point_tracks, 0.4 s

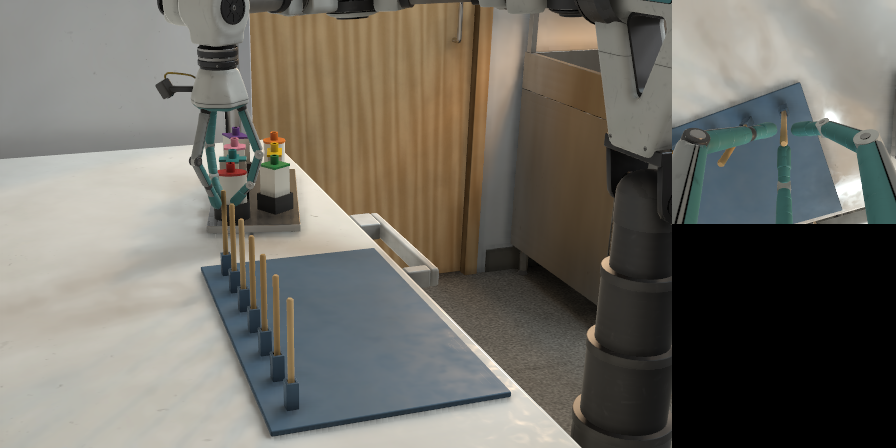R -173 -40 1368, 0 94 34, 54 -28 79, 18, tips 0 -15 200, 13 8 199, -14 8 199. Base. Camera 1425, 0 -94 -34
0: (219.6, 121.2, 1.328)
1: (214.7, 200.5, 1.353)
2: (230.7, 194.0, 1.383)
3: (0.000, -0.015, 0.200)
4: (0.013, 0.008, 0.199)
5: (-0.014, 0.008, 0.199)
base: (0.000, 0.000, 0.000)

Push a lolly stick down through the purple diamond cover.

0: (219.6, 121.1, 1.328)
1: (217.9, 199.1, 1.359)
2: (227.5, 195.2, 1.377)
3: (0.000, -0.007, 0.200)
4: (0.007, 0.003, 0.199)
5: (-0.007, 0.004, 0.199)
